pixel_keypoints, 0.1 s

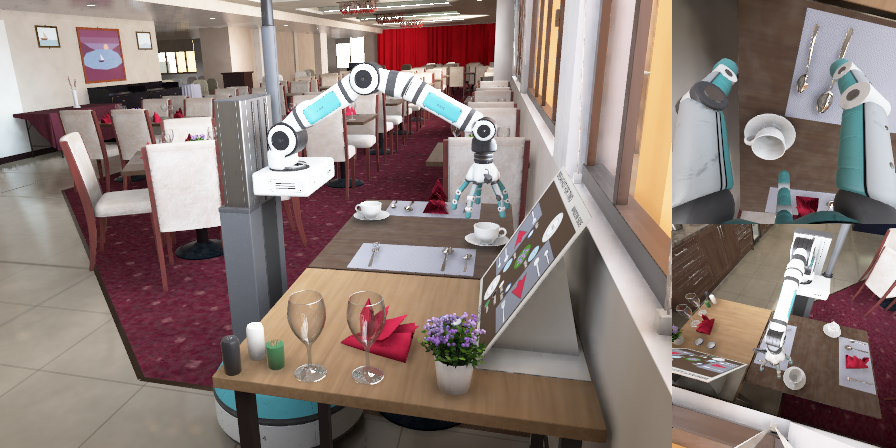R 471 -53 1727, 5 95 30, -50 -24 83, 158, tips 0 -88 147, 84 -27 147, 52 71 147, -52 72 147, -84 -27 147. Base. Camera 659, -4 -95 -30

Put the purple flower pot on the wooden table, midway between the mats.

R643418470661483468623465473t500499500i502499500m501502500r499502500l498499500 B500500500
